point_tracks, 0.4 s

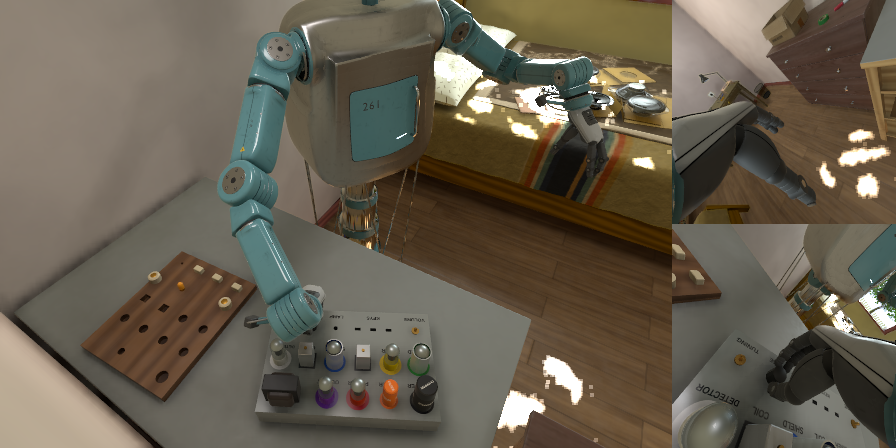R -54 215 841, 3 72 70, 24 -68 69, 25, tips 15 27 124, 24 67 125, 6 67 125. L 631 -168 1024, 3 72 70, -47 -61 64, 96, tips 15 12 123, 21 -106 124, 4 -106 125. Base. Camera 816, -3 -72 -70
0: (306.0, 288.2, 0.757)
1: (307.6, 329.9, 0.825)
2: (313.3, 312.3, 0.856)
3: (0.015, 0.027, 0.124)
4: (0.024, 0.067, 0.125)
5: (0.006, 0.067, 0.125)
10: (591.3, 119.4, 0.941)
11: (553.5, 149.6, 1.061)
12: (591.1, 171.4, 0.987)
13: (0.015, 0.012, 0.123)
14: (0.021, -0.106, 0.124)
15: (0.004, -0.106, 0.125)
base: (0.000, 0.000, 0.000)

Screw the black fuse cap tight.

0: (305.4, 288.2, 0.759)
1: (303.8, 326.2, 0.833)
2: (315.8, 315.9, 0.851)
3: (0.015, 0.032, 0.123)
4: (0.024, 0.062, 0.125)
5: (0.006, 0.062, 0.125)
10: (591.2, 119.4, 0.940)
11: (553.4, 149.6, 1.061)
12: (591.0, 171.4, 0.987)
